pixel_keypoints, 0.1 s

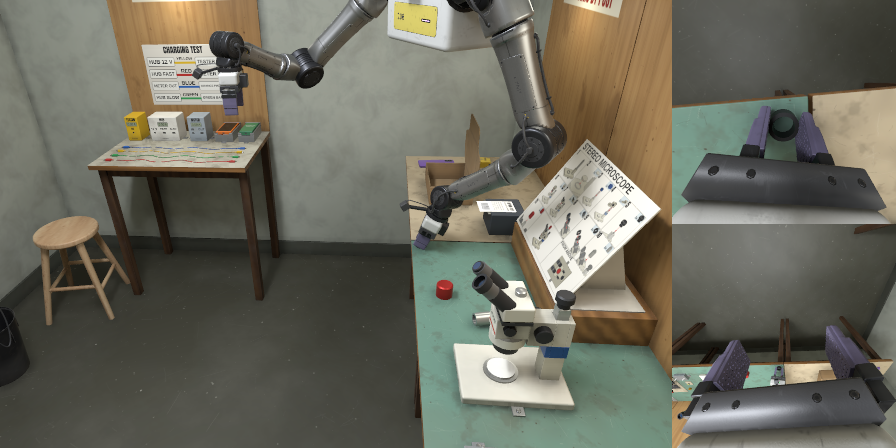R -303 -351 1432, 2 88 48, -3 -48 88, 94. L 269 52 1508, -33 75 57, 34 -47 81, 33. Base. Camera 1587, -3 -87 -49

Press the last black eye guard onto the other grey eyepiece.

L601477497586516495582526500 B500500500
